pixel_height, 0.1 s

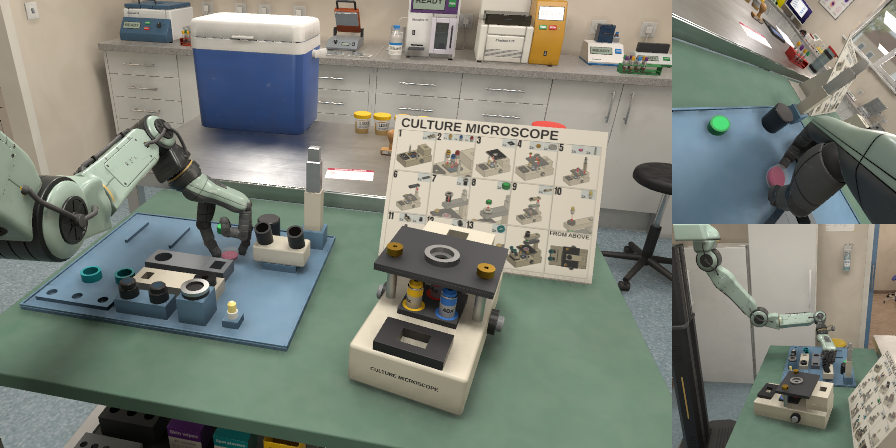R -199 528 923, 5 99 -15, 95 0 31, 17, tips 20 30 149, 20 81 151, 8 52 82, -13 48 73. Camera 561, 1 45 89, 100 -3 0

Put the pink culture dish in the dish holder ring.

R229236060500500500485t501507499i501493499m500501497r500501497
